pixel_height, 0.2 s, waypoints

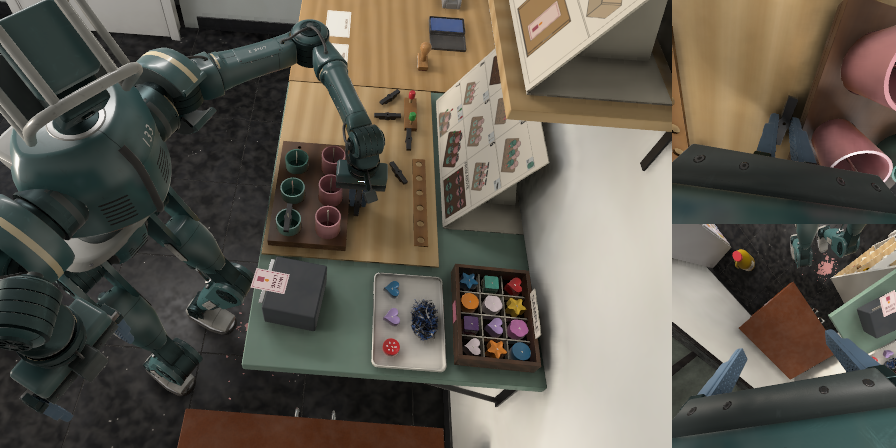R -299 715 208, 0 100 0, 48 0 88, 110. L 92 1003 709, 0 100 0, -100 0 7, 16. Base. Camera 1031, 3 84 54, 100 -4 0

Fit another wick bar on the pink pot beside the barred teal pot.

L357196041500500500494 B500500500
